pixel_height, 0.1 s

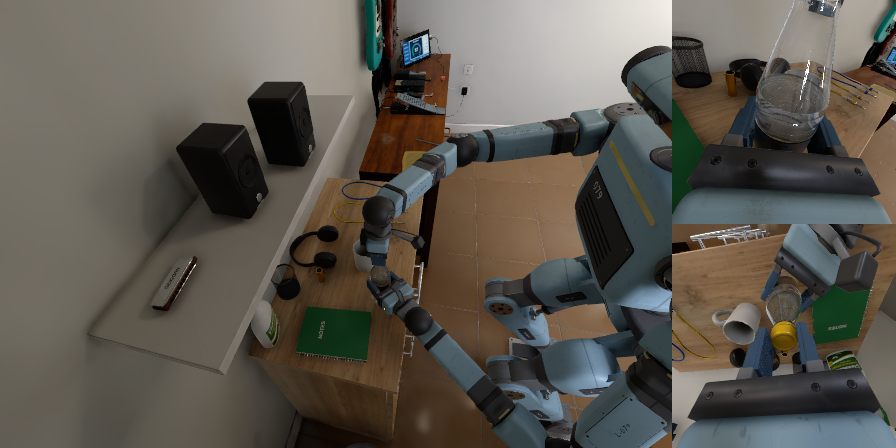R 35 711 544, -1 100 0, -22 0 -98, 31. L 31 834 549, -55 0 84, 84 1 55, 57. Camera 931, -9 72 69, 99 12 0

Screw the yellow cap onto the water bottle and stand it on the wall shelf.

R379256216500546500469 L378279097500500499494
